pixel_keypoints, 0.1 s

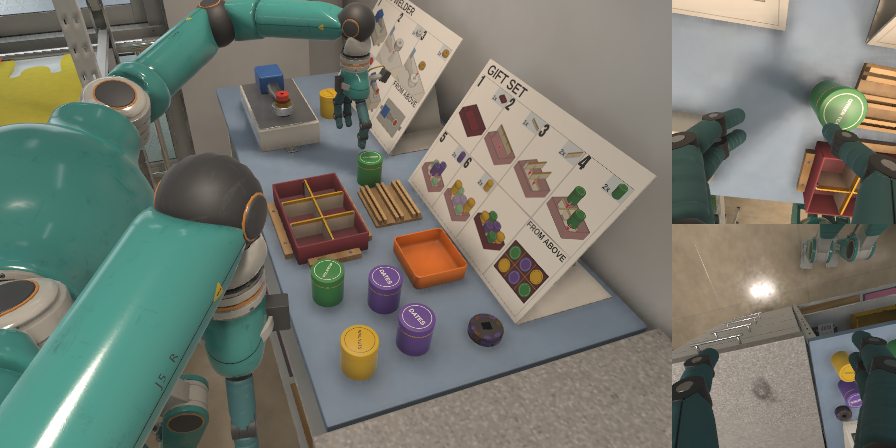R -85 166 491, 0 76 65, -14 -64 75, 126, tips 0 -75 146, 12 74 147, -12 74 147. L 37 -205 1106, -1 76 65, 39 60 -70, 76, tips 0 47 145, 12 -46 147, -12 -46 146. Base. Camera 1517, 0 -76 -65

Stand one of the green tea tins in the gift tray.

R397634500 L519286495528380493508347497t500500500i500500500m500500500 B500500500
